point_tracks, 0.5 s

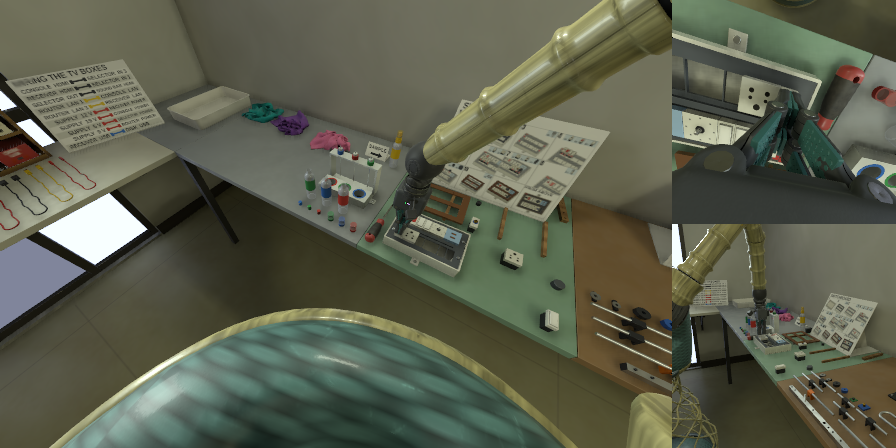R 202 4 684, 0 63 77, -84 -41 34, 0. Base. Camera 602, 0 -63 -77
0: (411.3, 195.6, 0.591)
1: (404.2, 225.6, 0.681)
2: (398.0, 222.8, 0.688)
base: (0.000, 0.000, 0.000)

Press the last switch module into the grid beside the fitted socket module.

0: (412.9, 190.9, 0.578)
1: (405.4, 222.0, 0.668)
2: (399.1, 219.3, 0.675)
